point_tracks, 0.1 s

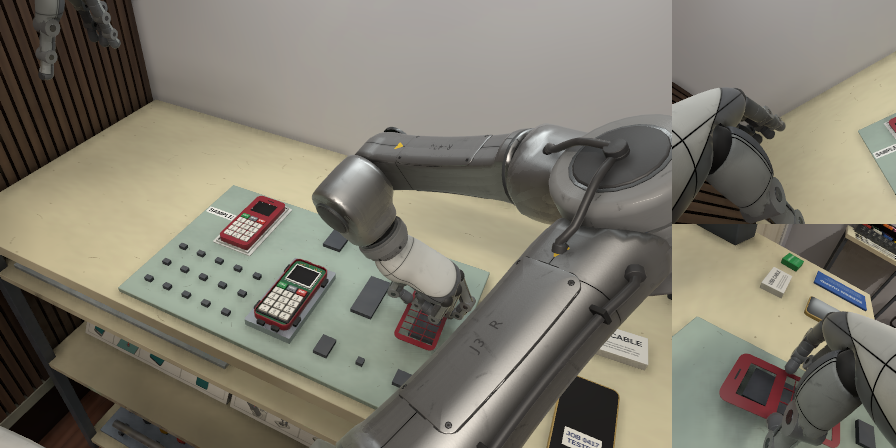R 136 120 778, 7 64 77, 89 31 -34, 31, tips 14 19 124, 16 83 126, 7 49 70, -11 46 62. L -356 -238 741, -2 76 65, -32 61 -73, 104, tips 9 10 133, 25 -112 135, 7 -113 135, -11 -113 131. Camera 628, 2 -76 -65
0: (433.6, 256.9, 0.686)
1: (411.3, 298.9, 0.786)
2: (444.2, 311.4, 0.769)
3: (0.014, 0.019, 0.124)
4: (0.016, 0.083, 0.126)
5: (0.007, 0.049, 0.070)
6: (-0.011, 0.046, 0.062)
10: (52.3, -40.7, 0.663)
11: (48.5, 70.1, 0.696)
12: (107.9, 36.9, 0.786)
13: (0.009, 0.010, 0.133)
14: (0.025, -0.112, 0.135)
15: (0.007, -0.113, 0.135)
16: (-0.011, -0.113, 0.131)

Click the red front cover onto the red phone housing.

0: (426.7, 250.5, 0.682)
1: (410.1, 295.4, 0.780)
2: (433.0, 304.1, 0.768)
3: (0.014, 0.023, 0.124)
4: (0.017, 0.080, 0.126)
5: (0.007, 0.048, 0.070)
10: (52.0, -40.7, 0.663)
11: (48.3, 70.1, 0.696)
12: (107.7, 37.0, 0.786)
